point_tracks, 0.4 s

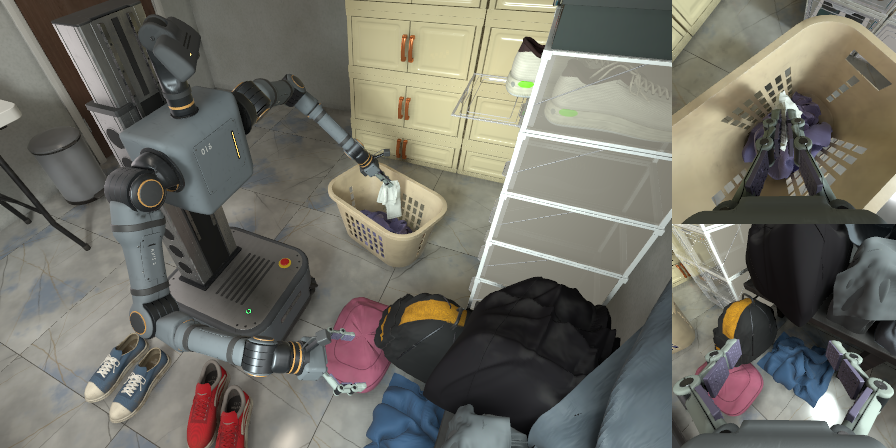R 51 308 868, 88 20 43, 17 72 -68, 106. L 222 -174 1625, 67 52 54, 4 69 -72, 5. Camera 1348, -7 -71 -70
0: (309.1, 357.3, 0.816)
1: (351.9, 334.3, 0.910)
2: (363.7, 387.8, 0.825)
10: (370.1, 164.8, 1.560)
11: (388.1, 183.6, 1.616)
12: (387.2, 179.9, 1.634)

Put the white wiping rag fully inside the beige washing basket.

0: (309.2, 357.3, 0.817)
1: (352.0, 334.3, 0.911)
2: (363.8, 387.8, 0.825)
10: (370.4, 177.7, 1.608)
11: (387.5, 195.3, 1.667)
12: (386.8, 192.3, 1.681)
